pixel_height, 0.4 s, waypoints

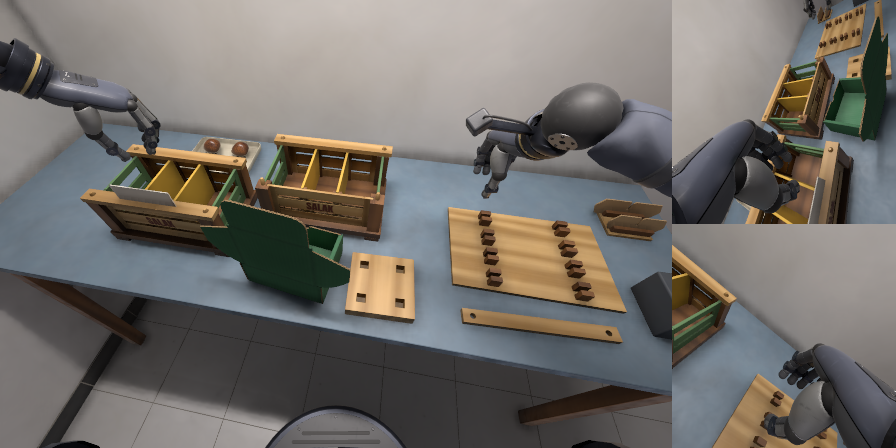R 280 388 415, 0 100 0, 13 0 99, 49, tips 15 15 124, 21 79 126, 4 79 125, -12 79 121, -28 81 109. L -341 319 415, 0 100 0, -84 0 -54, 24, tips 15 -27 124, 21 -67 126, 4 -66 125, -12 -67 122, -27 -69 109. Base. Head 0 52. Camera 604, 0 78 62, 100 0 0

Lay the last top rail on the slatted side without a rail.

R483178216500500500501t500500500i500500500m500500500r500500500l500500500 L136149285500500500501t500500500m500500500r500500500l500500500 B422500501 E501500
